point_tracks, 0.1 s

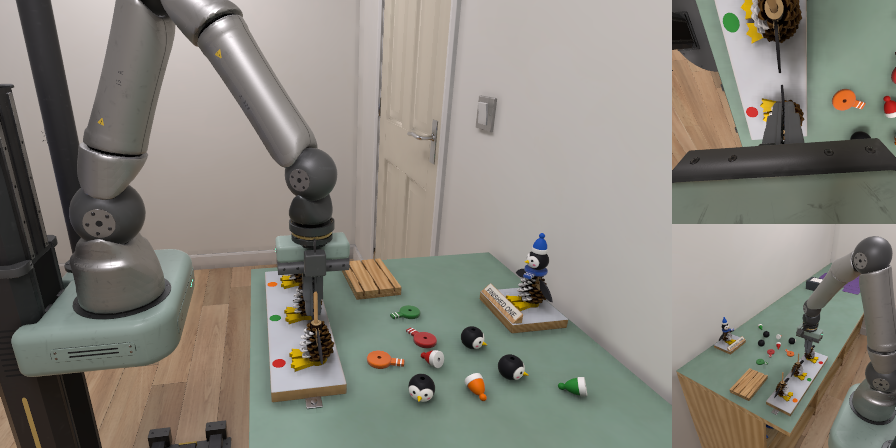R -38 136 739, -1 93 36, 99 -6 16, 2. Base. Camera 485, 0 -94 -35
0: (311.1, 238.2, 0.696)
1: (305.5, 305.9, 0.737)
2: (318.6, 304.8, 0.740)
base: (0.000, 0.000, 0.000)

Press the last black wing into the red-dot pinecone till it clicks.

0: (311.2, 244.8, 0.700)
1: (306.2, 311.8, 0.741)
2: (318.2, 310.7, 0.744)
